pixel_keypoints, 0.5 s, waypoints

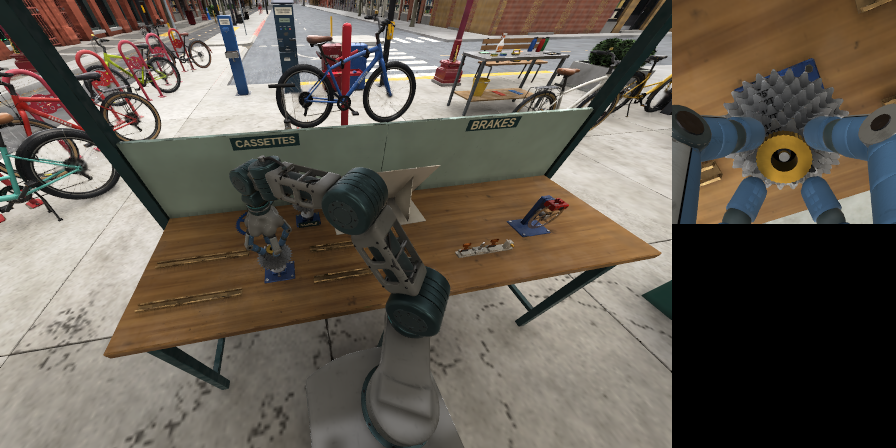R -209 71 729, 0 71 71, 55 59 -59, 44, tips 0 -31 158, 32 0 157, 0 32 157, -32 0 157. Base. Head -12 45. Camera 720, 0 -71 -71

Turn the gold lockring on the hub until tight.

R427491499433524493438539506t500508500i493500500m500493500r509500500 B500500500
